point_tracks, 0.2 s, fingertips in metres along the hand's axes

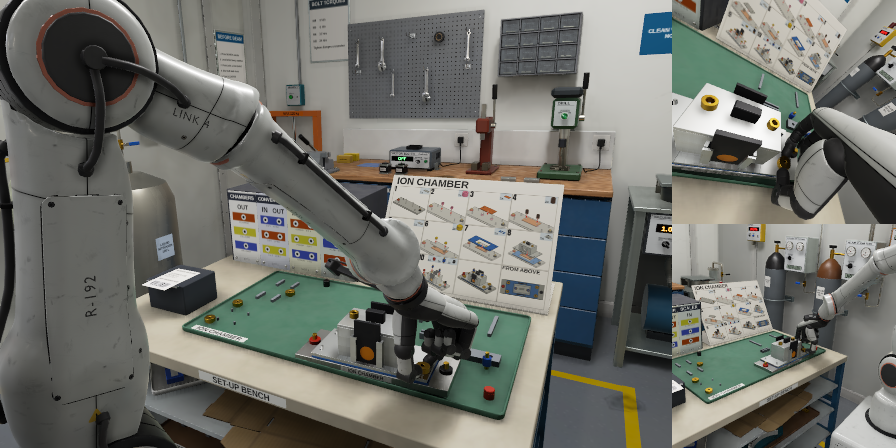R 151 255 800, 3 96 27, 73 -20 65, 10, tips 22 43 154, 27 85 157, 9 64 89, -14 61 79, -31 59 72. Base. Camera 491, -3 -96 -27
0: (425.1, 307.7, 0.768)
1: (418.0, 375.4, 0.790)
2: (428.6, 368.3, 0.809)
3 thumb: (0.022, 0.043, 0.154)
4 index: (0.027, 0.085, 0.157)
5 middle: (0.009, 0.064, 0.089)
6 ring: (-0.014, 0.061, 0.079)
7 little: (-0.031, 0.059, 0.072)
base: (0.000, 0.000, 0.000)

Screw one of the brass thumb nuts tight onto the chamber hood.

0: (425.0, 307.8, 0.766)
1: (418.2, 376.4, 0.787)
2: (428.2, 367.9, 0.810)
3 thumb: (0.022, 0.040, 0.154)
4 index: (0.027, 0.086, 0.156)
5 middle: (0.009, 0.063, 0.090)
6 ring: (-0.015, 0.062, 0.079)
7 little: (-0.031, 0.059, 0.073)
